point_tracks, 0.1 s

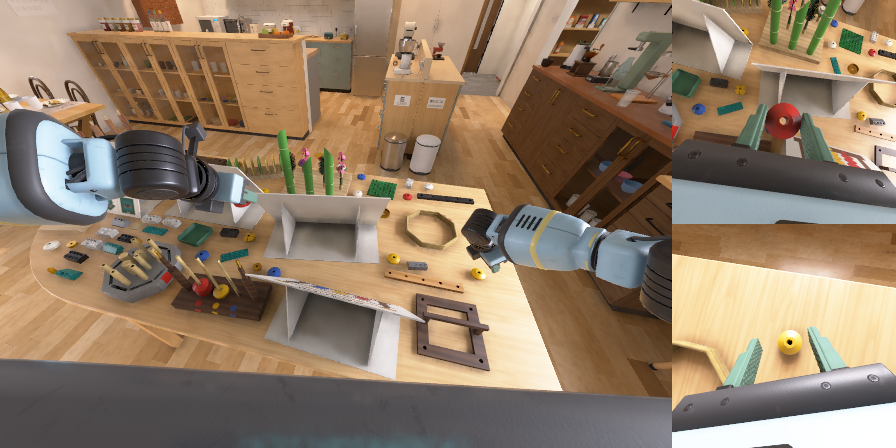R 474 113 704, 53 51 68, 20 70 -68, 60. L -208 -61 495, 12 6 99, 98 13 -12, 43. Base. Head 3 45. Camera 670, 0 -70 -71
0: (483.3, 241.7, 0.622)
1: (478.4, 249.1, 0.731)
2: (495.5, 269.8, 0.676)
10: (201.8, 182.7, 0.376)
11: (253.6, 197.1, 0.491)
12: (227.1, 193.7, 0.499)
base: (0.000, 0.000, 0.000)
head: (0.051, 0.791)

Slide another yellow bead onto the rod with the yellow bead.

0: (476.6, 252.6, 0.655)
1: (472.9, 258.2, 0.764)
2: (488.8, 278.6, 0.709)
10: (202.2, 182.7, 0.377)
11: (251.7, 196.8, 0.492)
12: (229.4, 194.0, 0.499)
head: (0.052, 0.788)
